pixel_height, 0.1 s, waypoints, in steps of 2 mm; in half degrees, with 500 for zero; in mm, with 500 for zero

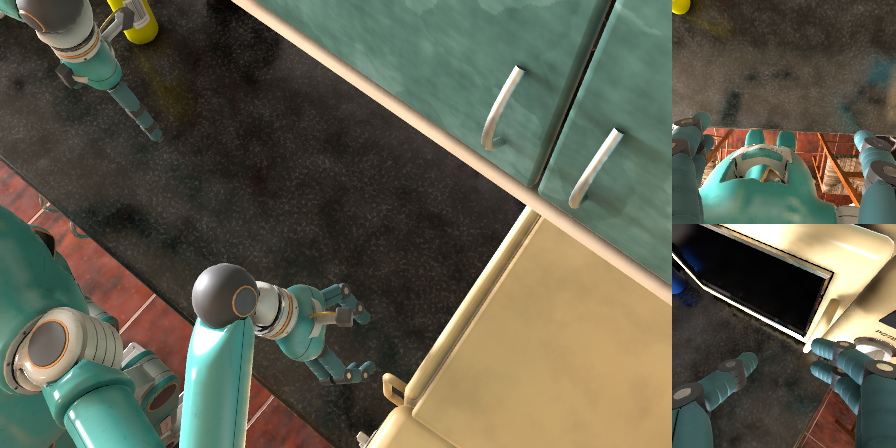R -39 1028 232, 59 81 -4, -6 -1 -100, 49, tips 0 -33 146, 12 33 147, -12 33 147. L -371 970 561, 0 100 0, 77 0 -64, 126, tips 0 75 145, 12 -74 147, -12 -74 147. Camera 2169, -6 93 36, 100 7 0

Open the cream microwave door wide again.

R357357562500509503478t500512500i500487500m500488500 L116102599
